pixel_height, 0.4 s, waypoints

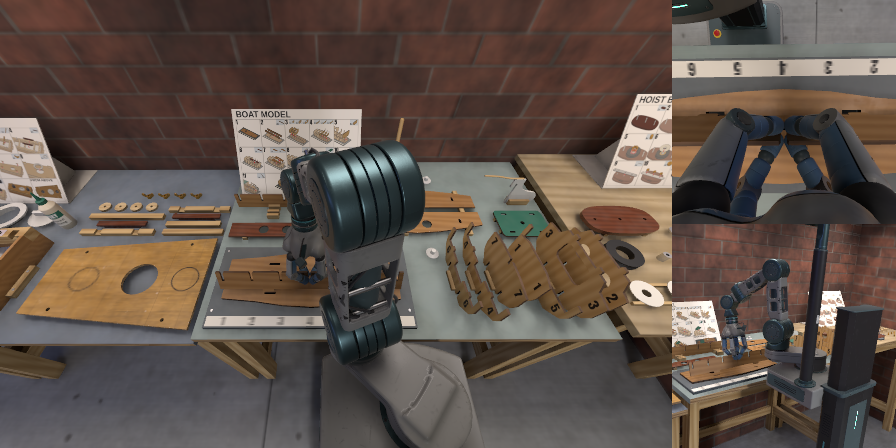R -68 618 322, 0 96 -29, -70 20 69, 8, tips 0 -13 156, 14 0 156, 0 14 157, -14 0 156. Base. Head 0 52. Camera 666, 0 78 62, 100 0 0

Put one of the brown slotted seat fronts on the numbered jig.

R309276042500500500492t500511494i482500489m500481489r518500489 B500500500 E502500
